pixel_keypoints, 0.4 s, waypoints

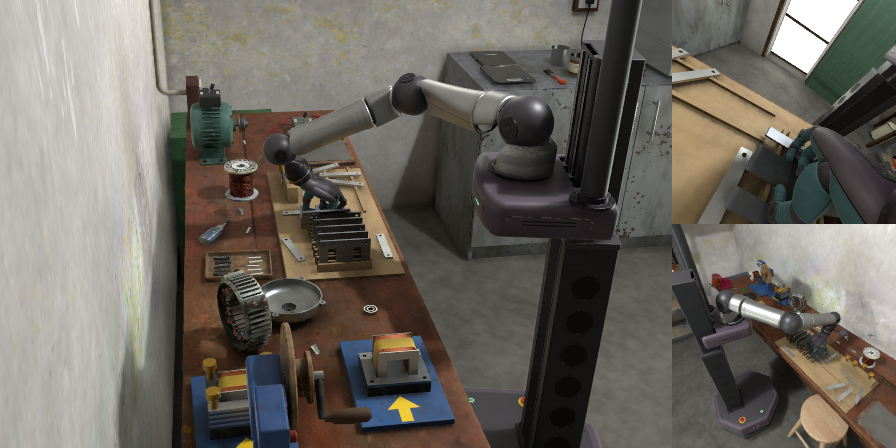R -32 -22 2131, -2 82 57, 100 -2 7, 22, tips 16 21 107, 17 71 108, 6 45 63, -10 43 56, -22 42 51. Base. Camera 994, 2 -89 -46

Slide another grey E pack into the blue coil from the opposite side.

R488429501478487501497486501t498495500i499506500m500500500r500500500l500500501 B500500500
